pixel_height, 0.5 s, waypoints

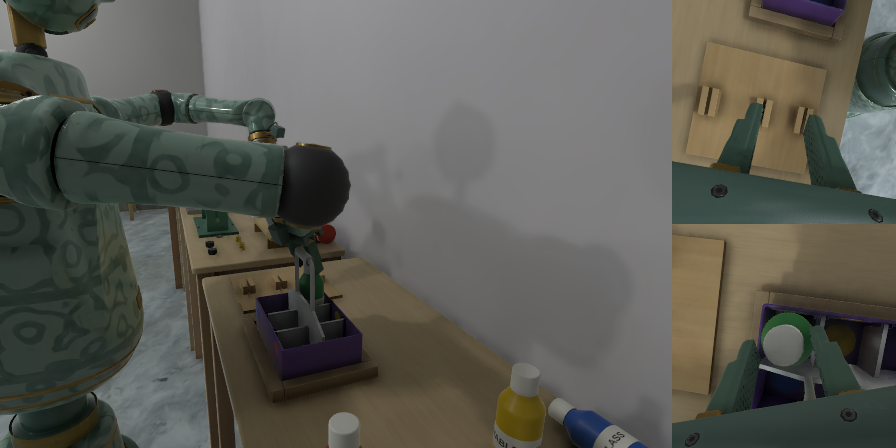R -52 289 783, 28 92 26, 67 0 -74, 44. L -158 193 984, 15 91 -38, -93 -1 -38, 36. Base. Camera 438, 0 26 97, 100 -1 0

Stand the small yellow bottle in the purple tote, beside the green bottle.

R316241198500503502512 L269195245 B500500500
